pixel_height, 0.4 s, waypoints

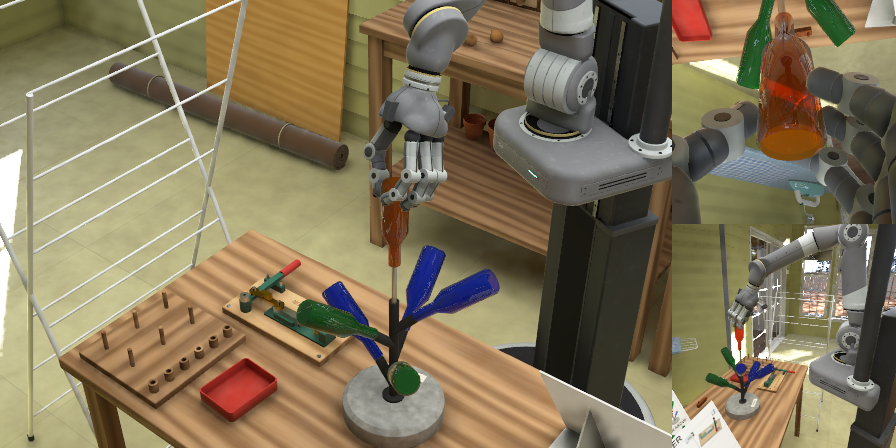R 70 870 1325, -25 92 -31, 66 -7 -75, 40, tips 0 -29 175, 30 24 177, 0 35 179, -30 16 175. Base. Camera 1388, -2 58 82, 100 3 0

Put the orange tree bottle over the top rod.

R392215467500500500485t500525491i500485494m500471491r500498498 B500500500
